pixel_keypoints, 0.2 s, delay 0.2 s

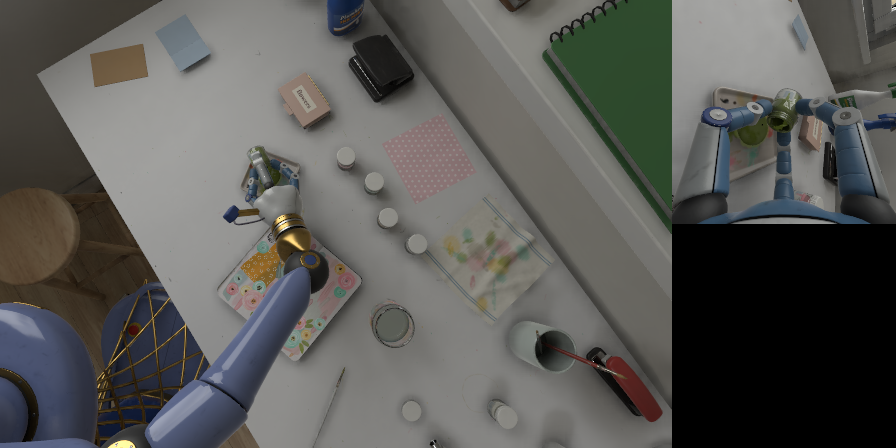R -145 -115 720, -39 -77 51, 70 -60 -38, 32, tips 0 -24 145, 21 11 146, -21 12 146. Camera 759, 0 -12 -99

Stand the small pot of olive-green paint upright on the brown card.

R432448441418418489429396503t500506498i493496497m507495497
